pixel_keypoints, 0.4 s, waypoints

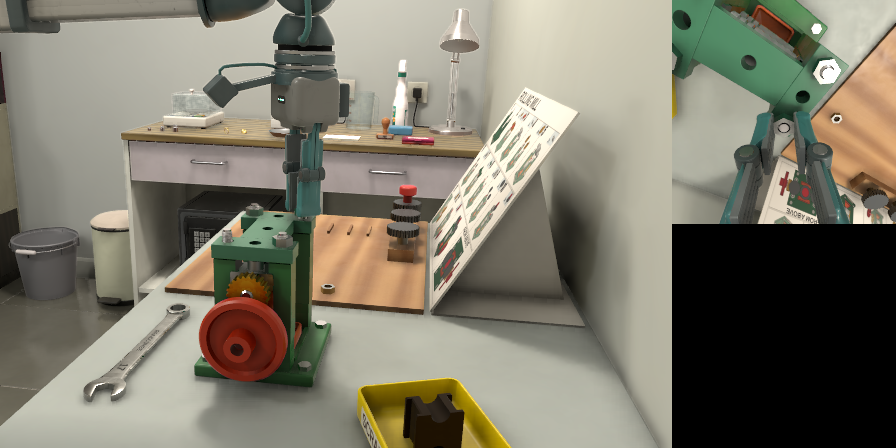R -37 -27 697, -3 96 28, -47 -26 84, 16. Base. Camera 336, 3 -96 -28

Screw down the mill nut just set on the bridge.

R468299500469472487462455513 B500500500
